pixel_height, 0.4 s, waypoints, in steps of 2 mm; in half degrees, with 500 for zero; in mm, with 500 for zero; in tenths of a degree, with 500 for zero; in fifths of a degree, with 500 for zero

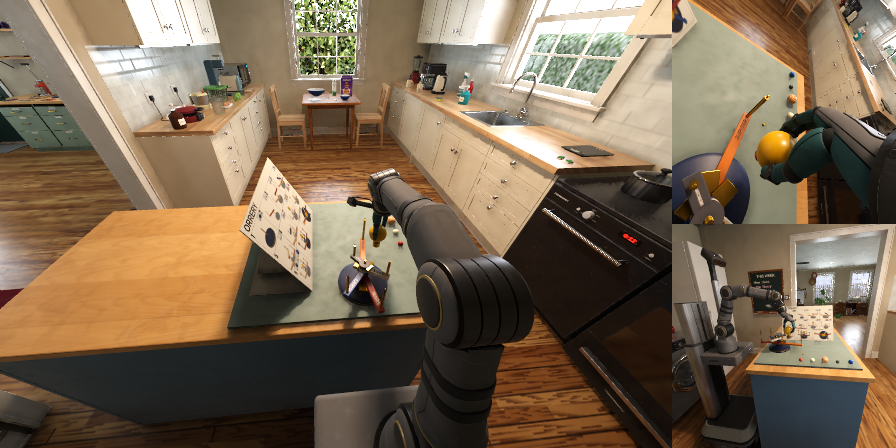R 129 454 516, -7 99 -15, 41 16 90, 45, tips 13 10 105, 20 67 106, 5 68 105. Base. Head -5 39. Camera 1478, 0 63 77, 100 0 0

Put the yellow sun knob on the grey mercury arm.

R374237541499493500485t502523496i499488499m500489498 B500500500 E500500
